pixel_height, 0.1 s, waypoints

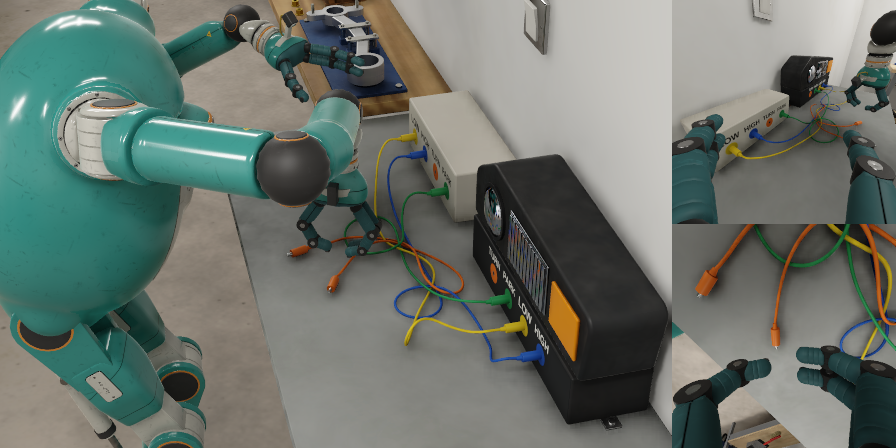R -35 1026 1460, -3 99 -14, 97 -1 -24, 24, tips 0 -21 130, 12 20 131, -12 20 131. L -47 921 1860, 72 22 -66, -68 2 -73, 126, tips 0 75 145, 12 -74 147, -12 -74 147. Base. Camera 1097, -2 55 83, 100 4 0

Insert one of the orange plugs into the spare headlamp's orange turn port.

R332250070500503500501t500500500i500499500m500500500 L329079177 B500500500
